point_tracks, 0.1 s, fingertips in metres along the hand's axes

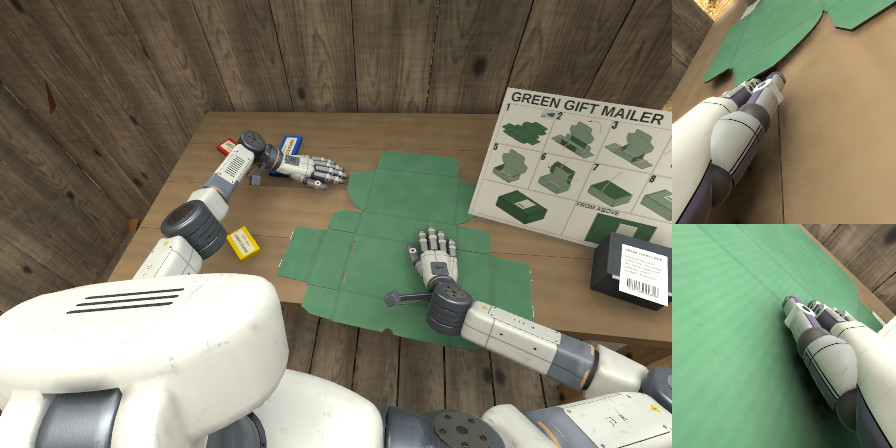R 219 122 857, 12 34 93, 6 -94 34, 32, tips 55 104 74, 26 146 94, 4 156 97, -18 148 94, -40 123 85. L -68 -98 1047, 33 57 75, -94 18 28, 30, tips 55 -104 74, 27 -144 97, 4 -153 102, -18 -145 97, -40 -122 86. Base. Camera 1533, -10 -60 -80
0: (431.8, 261.5, 0.745)
1: (425.6, 284.1, 0.848)
2: (425.0, 262.8, 0.866)
3 thumb: (0.055, 0.104, 0.074)
4 index: (0.026, 0.146, 0.094)
5 middle: (0.004, 0.156, 0.097)
6 ring: (-0.018, 0.148, 0.094)
7 little: (-0.040, 0.123, 0.085)
10: (295.3, 161.7, 0.957)
11: (304.5, 191.6, 1.054)
12: (320.1, 188.1, 1.040)
13 thumb: (0.055, -0.104, 0.074)
14 index: (0.027, -0.144, 0.097)
15 middle: (0.004, -0.153, 0.102)
16 ring: (-0.018, -0.145, 0.097)
17 little: (-0.040, -0.122, 0.086)
base: (0.000, 0.000, 0.000)

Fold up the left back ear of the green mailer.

0: (431.4, 263.0, 0.751)
1: (425.3, 285.7, 0.853)
2: (424.7, 265.2, 0.871)
4 index: (0.027, 0.145, 0.095)
5 middle: (0.004, 0.155, 0.101)
6 ring: (-0.018, 0.147, 0.095)
10: (298.0, 161.8, 0.957)
11: (307.0, 191.7, 1.054)
12: (322.5, 188.2, 1.041)
13 thumb: (0.056, -0.104, 0.074)
14 index: (0.026, -0.143, 0.097)
15 middle: (0.004, -0.153, 0.101)
17 little: (-0.040, -0.122, 0.085)
